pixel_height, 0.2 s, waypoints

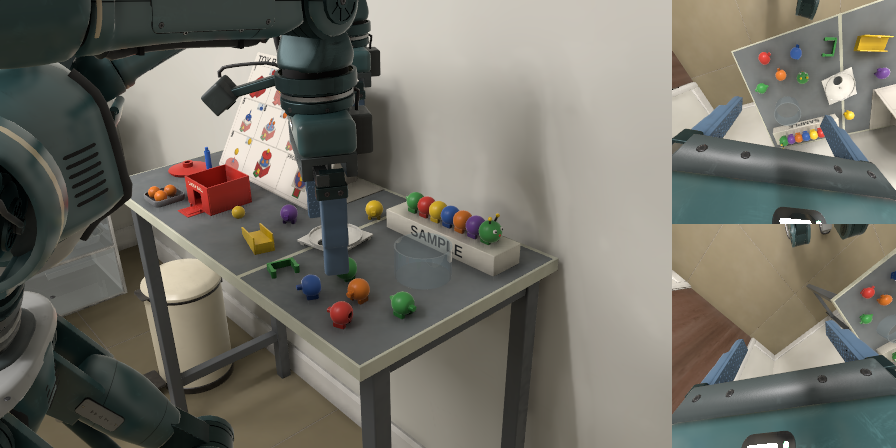R -24 271 552, 0 100 0, -16 0 99, 110. L 4 287 916, 0 100 0, -16 0 99, 110. Base. Camera 574, -2 43 90, 100 5 0

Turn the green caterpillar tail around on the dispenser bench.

R325229304500500500500 L348128287500500500500 B514502457
